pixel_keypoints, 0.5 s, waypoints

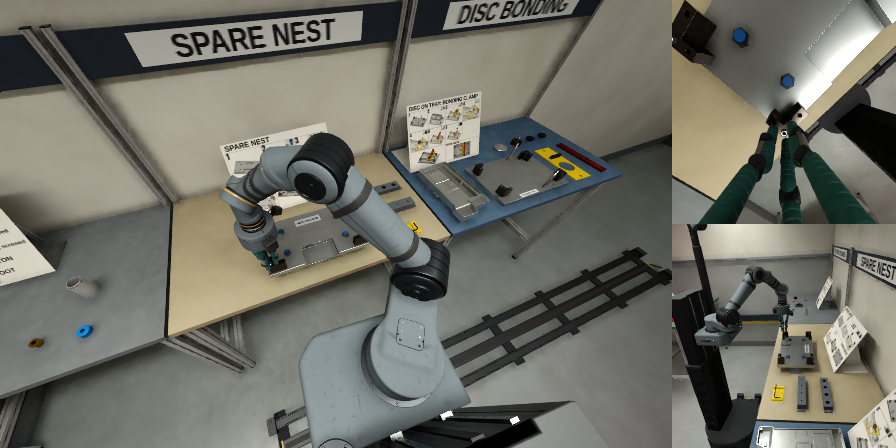R -209 121 767, 0 62 78, 96 -21 17, 19. Base. Head -17 52. Camera 784, 0 -62 -78

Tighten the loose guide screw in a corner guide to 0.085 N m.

R425524501431553509437557494
